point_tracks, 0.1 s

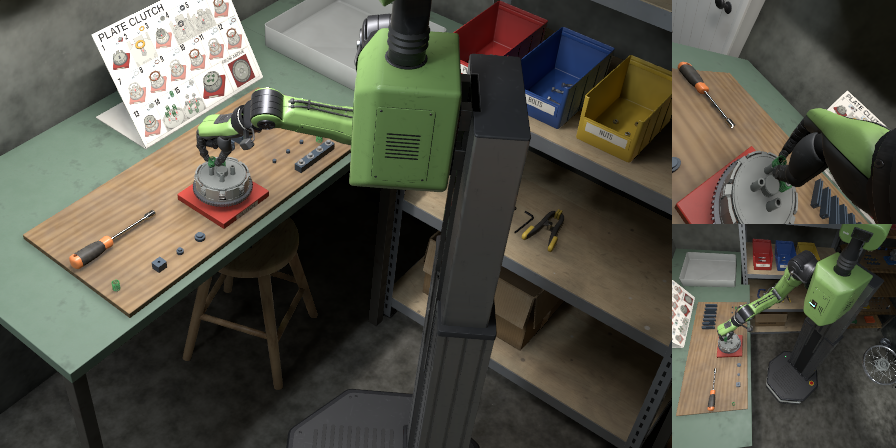R -276 -146 2075, -17 63 76, -91 -39 13, 4, tips 15 32 124, 16 59 126, 6 44 64, -11 42 57. Base. Camera 2317, 4 -73 -69
0: (214.8, 118.9, 1.984)
1: (216.0, 159.4, 2.073)
2: (206.3, 155.3, 2.076)
3: (0.015, 0.032, 0.124)
4: (0.016, 0.059, 0.126)
5: (0.006, 0.044, 0.064)
6: (-0.011, 0.042, 0.057)
base: (0.000, 0.000, 0.000)

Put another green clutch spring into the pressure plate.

0: (217.0, 120.8, 1.983)
1: (215.7, 160.1, 2.074)
2: (207.5, 156.7, 2.075)
3: (0.016, 0.041, 0.122)
4: (0.017, 0.051, 0.123)
6: (-0.010, 0.042, 0.058)
